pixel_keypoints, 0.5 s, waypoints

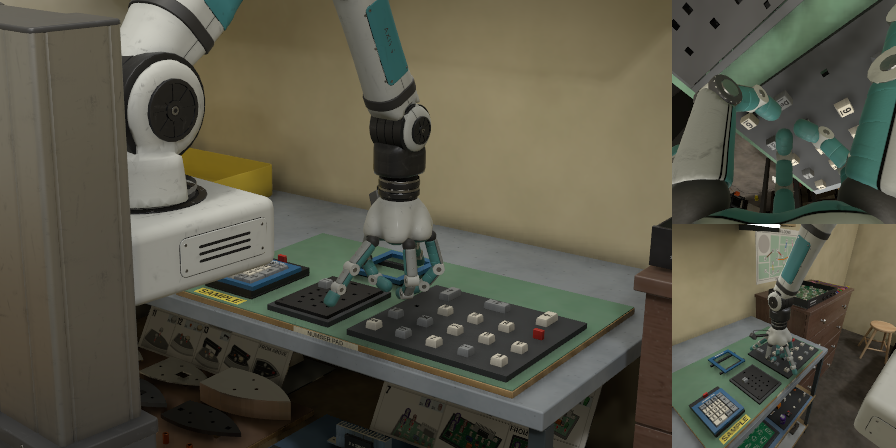R 90 103 1657, 0 96 29, 79 18 -58, 20, tips 0 -18 133, 113 -37 129, 10 15 133, -10 15 133, -113 -37 129. Base. Camera 640, 0 -96 -29

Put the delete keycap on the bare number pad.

R561516506548625507572635505t500500500i500500500m500501500r500500500l500500500 B500500500
